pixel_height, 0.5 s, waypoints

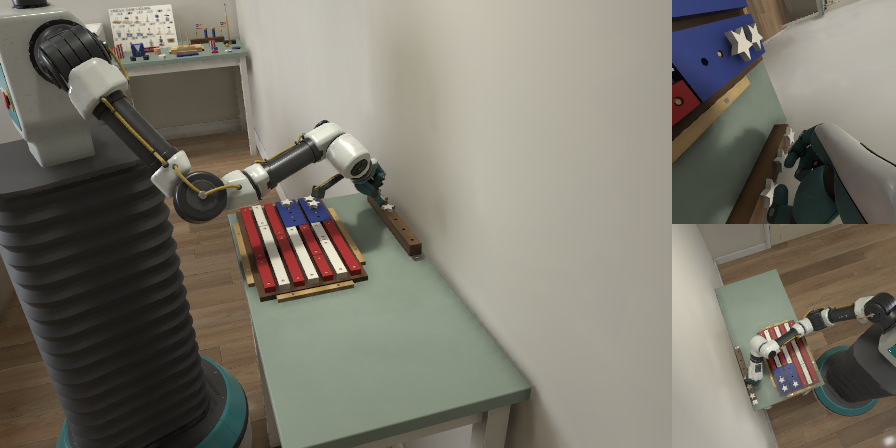R 81 607 1190, 56 81 14, -25 0 97, 11, tips 17 28 106, 18 66 108, 6 43 74, -10 40 66, -22 39 60. Base. Camera 663, -2 49 87, 100 4 0

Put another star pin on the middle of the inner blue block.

R388201050500501499501t500500500i499500500m500500500r500500500l500500500 B500500500
